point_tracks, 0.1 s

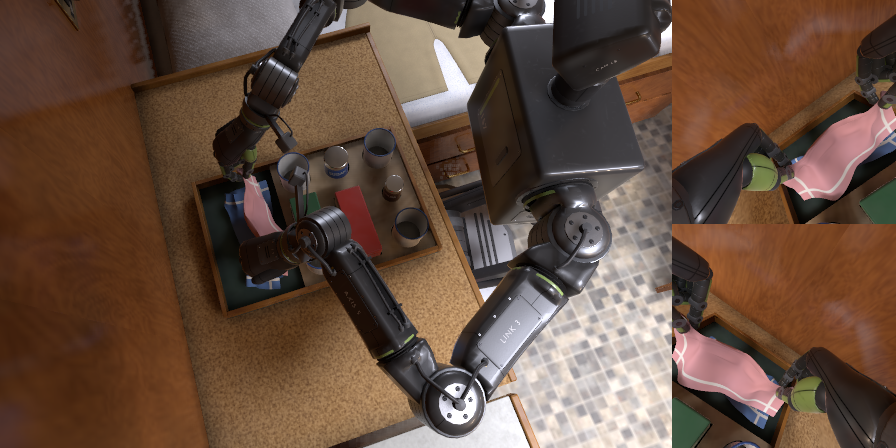R -180 -101 917, 6 42 91, -93 36 -10, 0, tips 15 48 124, 16 63 124, 6 45 62, -10 43 56, -22 42 51. L -130 61 861, -3 21 98, 97 -21 8, 0, tips 15 -41 125, 17 -54 126, 6 -45 63, -10 -43 56, -22 -42 51. Base. Camera 969, 0 -32 -95
0: (228.7, 137.4, 0.808)
1: (249.9, 170.9, 0.918)
2: (240.4, 174.4, 0.916)
3: (0.015, 0.048, 0.124)
4: (0.016, 0.063, 0.124)
5: (0.006, 0.045, 0.062)
6: (-0.010, 0.043, 0.056)
7: (-0.022, 0.042, 0.051)
10: (257.4, 245.0, 0.744)
11: (271.1, 254.5, 0.862)
12: (260.6, 256.7, 0.861)
13: (0.015, -0.041, 0.125)
14: (0.017, -0.054, 0.126)
15: (0.006, -0.045, 0.063)
16: (-0.010, -0.043, 0.056)
17: (-0.022, -0.042, 0.051)
base: (0.000, 0.000, 0.000)

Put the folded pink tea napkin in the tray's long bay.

0: (220.2, 148.2, 0.836)
1: (241.7, 179.4, 0.946)
2: (232.5, 182.8, 0.944)
3: (0.016, 0.053, 0.122)
4: (0.016, 0.059, 0.123)
5: (0.006, 0.045, 0.063)
7: (-0.021, 0.042, 0.051)
10: (246.9, 254.9, 0.770)
11: (261.6, 262.7, 0.888)
12: (251.4, 265.0, 0.886)
13: (0.017, -0.064, 0.116)
14: (0.021, -0.029, 0.115)
